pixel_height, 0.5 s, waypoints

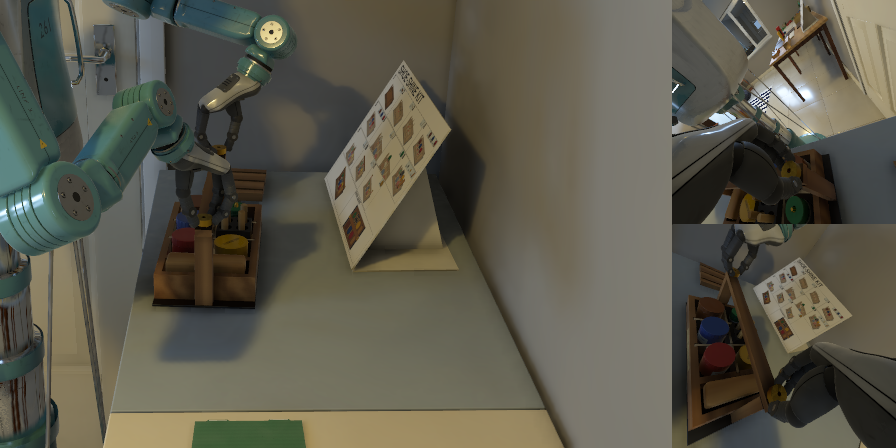R -172 641 1413, -1 100 0, 79 1 61, 18, tips 13 30 124, 23 65 125, 5 62 125. L -181 640 1726, 0 100 0, 84 0 54, 19, tips 16 -29 124, 25 -62 125, 6 -63 125. Base. Camera 800, 2 41 91, 100 -5 0

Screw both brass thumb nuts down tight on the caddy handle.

R203215160500509499485t505519494i499490497m500492497 L218145160500509500485t500481494i497510497m500511496 B500500500
